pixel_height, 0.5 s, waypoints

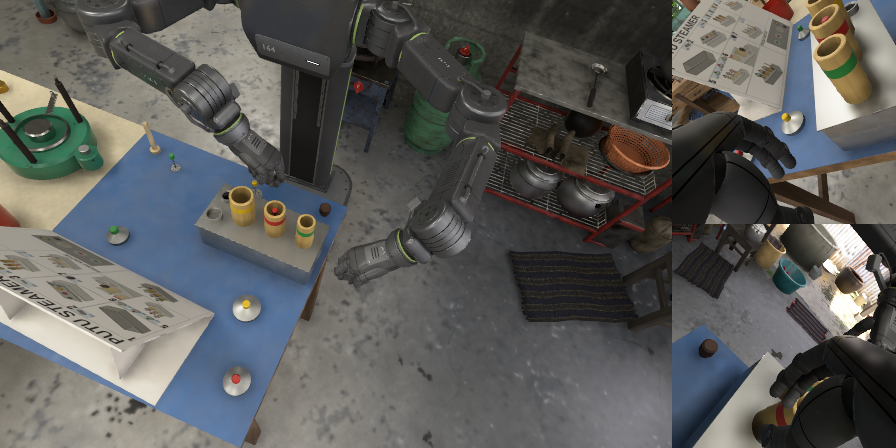R -60 614 478, 0 100 -3, 95 -1 -31, 22, tips 13 22 104, 20 57 105, 5 57 105, -8 35 52, -19 34 47. L 131 653 299, 0 100 0, 99 0 12, 32, tips 13 -17 105, 20 -62 105, 5 -62 105, -8 -34 56, -18 -33 50. Base. Camera 805, 12 84 52, 99 -14 0

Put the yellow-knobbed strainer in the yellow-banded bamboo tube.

R252164121502500500508t500496500i500503500m500503500r500498503l501499502 L357272152500500500499t500500500i500500500m500500500r500500500l500500500 B500500500
